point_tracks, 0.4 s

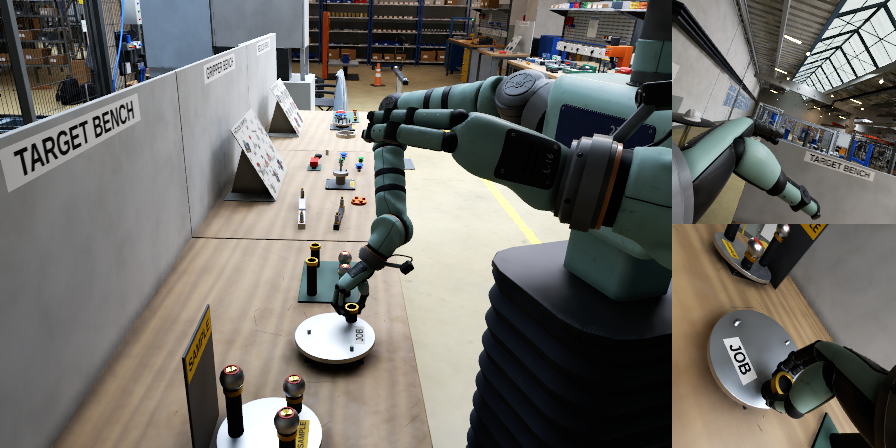R 32 194 1137, -1 92 38, -93 13 -34, 17, tips 11 22 104, 21 50 104, 6 52 105. L 74 -67 427, -47 -13 87, 85 22 49, 81, tips 13 10 103, 18 -89 104, 3 -89 105. Base. Camera 672, 2 -92 -39
0: (351.2, 262.3, 1.091)
1: (357.4, 309.5, 1.143)
2: (342.0, 312.6, 1.131)
3: (0.011, 0.022, 0.104)
4: (0.021, 0.050, 0.104)
5: (0.006, 0.052, 0.105)
10: (543.3, 140.6, 0.323)
11: (468.1, 158.7, 0.452)
12: (375.2, 122.6, 0.403)
13: (0.013, 0.010, 0.103)
14: (0.018, -0.089, 0.104)
15: (0.003, -0.089, 0.105)
base: (0.000, 0.000, 0.000)

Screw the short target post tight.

0: (350.9, 262.6, 1.091)
1: (353.7, 312.3, 1.133)
2: (344.5, 310.1, 1.141)
3: (0.016, 0.052, 0.092)
4: (0.018, 0.039, 0.100)
5: (0.004, 0.037, 0.097)
10: (541.5, 141.9, 0.322)
11: (466.7, 159.5, 0.451)
12: (373.5, 123.6, 0.402)
